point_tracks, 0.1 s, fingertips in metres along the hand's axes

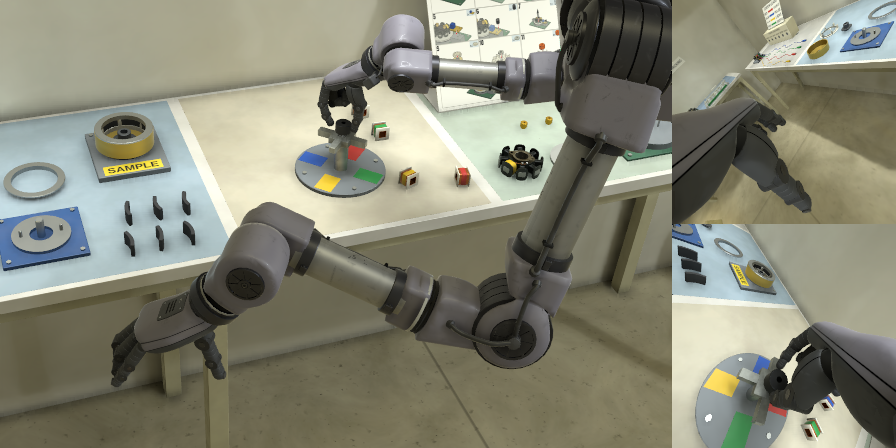R 9 -193 1904, -5 79 61, -84 -36 40, 20, tips 12 20 125, 22 65 124, 5 45 62, -12 43 56, -28 40 50. L -207 178 1284, -5 79 62, 99 12 -7, 96, tips 15 12 123, 26 -105 124, 5 -106 125, -16 -106 122, -40 -102 103. Base. Camera 1131, 5 -79 -62
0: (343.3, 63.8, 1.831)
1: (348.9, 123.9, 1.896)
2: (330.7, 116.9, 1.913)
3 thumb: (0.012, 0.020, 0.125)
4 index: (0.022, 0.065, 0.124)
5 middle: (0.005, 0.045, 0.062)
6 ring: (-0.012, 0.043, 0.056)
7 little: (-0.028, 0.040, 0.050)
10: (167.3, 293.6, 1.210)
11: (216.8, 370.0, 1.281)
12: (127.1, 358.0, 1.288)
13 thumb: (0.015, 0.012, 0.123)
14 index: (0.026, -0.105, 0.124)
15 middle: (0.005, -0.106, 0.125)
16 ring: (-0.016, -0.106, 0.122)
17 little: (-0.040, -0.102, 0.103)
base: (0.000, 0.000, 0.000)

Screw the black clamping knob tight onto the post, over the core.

0: (335.6, 63.1, 1.830)
1: (340.3, 122.4, 1.897)
2: (324.1, 116.4, 1.911)
3 thumb: (0.014, 0.026, 0.124)
4 index: (0.022, 0.068, 0.125)
7 little: (-0.027, 0.040, 0.051)
10: (166.3, 293.1, 1.210)
11: (215.8, 369.6, 1.280)
12: (126.1, 357.5, 1.288)
base: (0.000, 0.000, 0.001)
